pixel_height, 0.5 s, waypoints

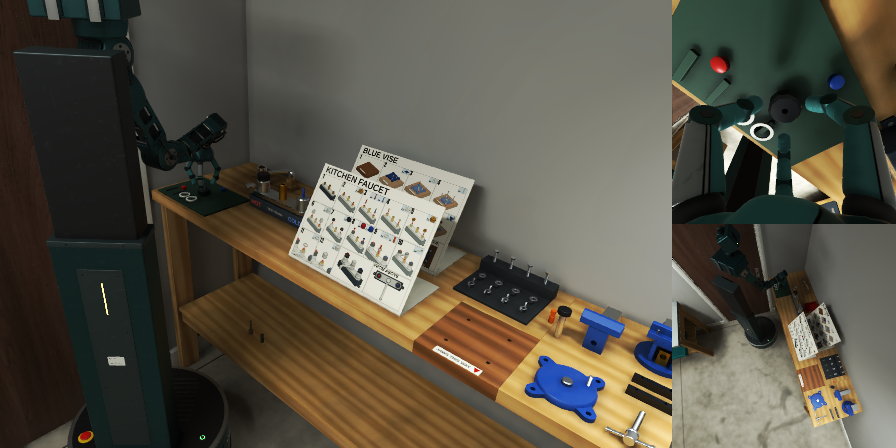R -456 734 1730, 0 100 0, 93 0 -38, 58, tips 0 -37 153, 33 19 152, -32 19 153. Base. Camera 791, 2 45 89, 100 -5 0

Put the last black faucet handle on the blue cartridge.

R203189028500500500501t500500500i500500500m500500500 B500500500
